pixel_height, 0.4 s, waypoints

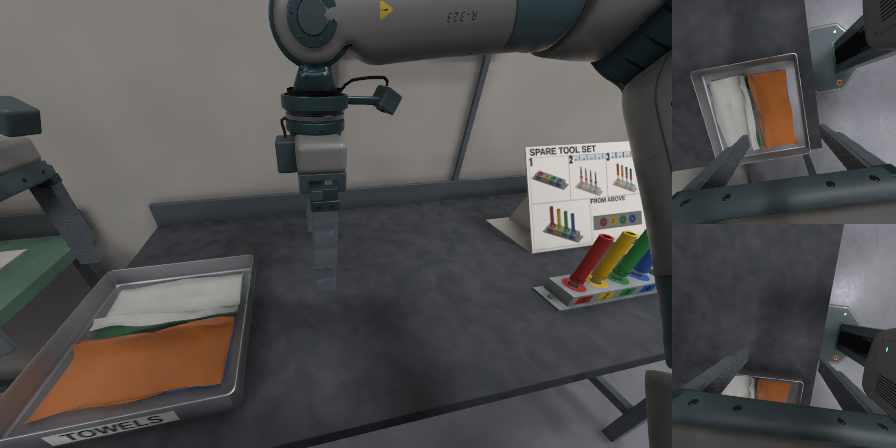R -25 222 291, -1 100 0, 17 0 -99, 128. L -342 225 211, 0 100 0, 17 0 -99, 128. Base. Head -11 32. Camera 449, 0 52 85, 100 0 0

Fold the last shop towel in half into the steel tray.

R322246230499500499500 L048290227500500500500 B500500500
